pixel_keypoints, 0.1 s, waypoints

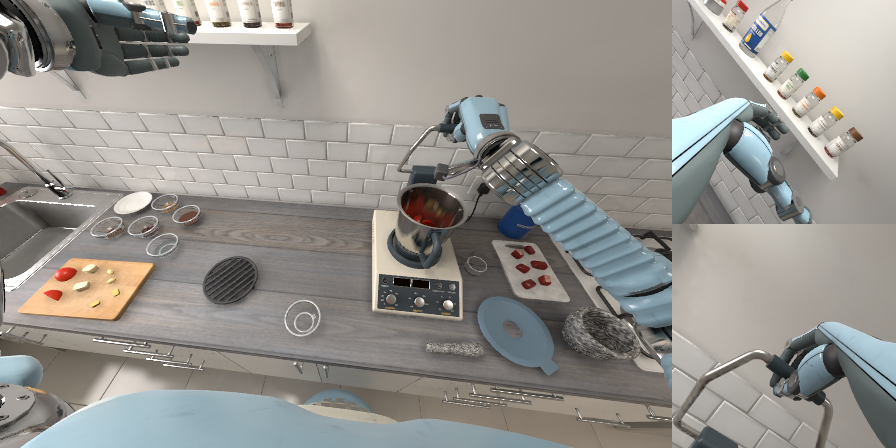R 266 -211 516, 6 11 99, 8 -99 10, 0, tips 16 82 124, 24 89 126, 6 90 126, -11 90 122, -28 102 107. L -231 -290 331, 84 -29 45, 54 53 -66, 108, tips 16 -23 126, 25 -155 127, 7 -155 127, -11 -156 122, -28 -156 103. Camera 710, 0 -67 -74

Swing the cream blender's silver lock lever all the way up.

R643297512613353512614340509t502512493i498493497m500499499r500501500l500496499 L231190497348202497341208498
